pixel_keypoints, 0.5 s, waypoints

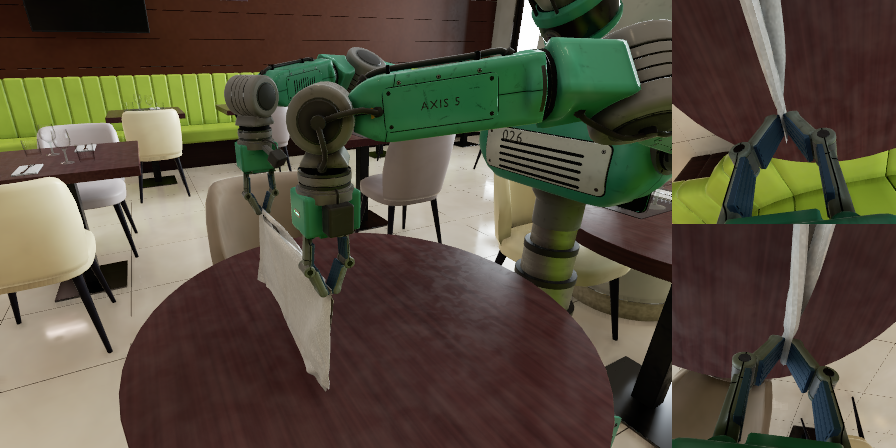R -150 -32 796, 1 92 38, -91 17 -39, 4. L -12 81 521, 1 92 39, 91 -17 39, 4. Base. Camera 1219, -1 -92 -38

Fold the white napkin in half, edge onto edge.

R420387500432474502418477499 L489462501500585502481594498 B500500500
